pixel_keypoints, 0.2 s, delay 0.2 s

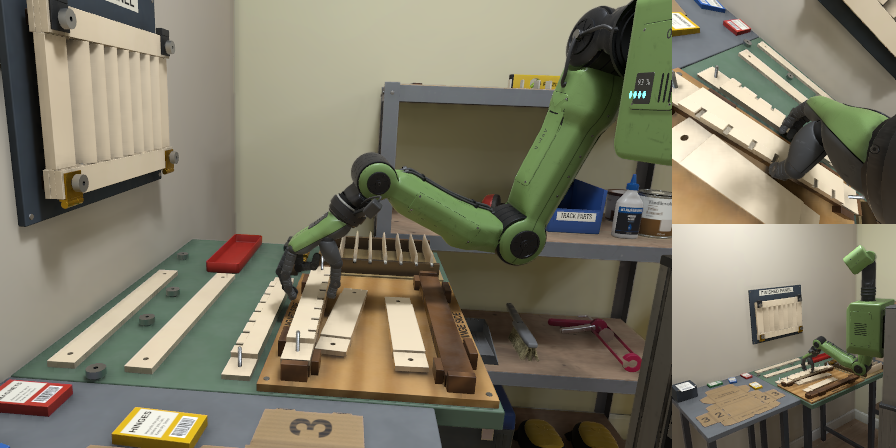R -41 114 876, 1 97 25, -100 0 6, 50, tips 15 14 124, 24 79 125, 6 79 125, -10 40 66. Base. Camera 364, 4 -97 -23

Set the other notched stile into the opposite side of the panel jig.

R474483495494584496457583496t500500500i500500500m500500500r500500500 B500500500
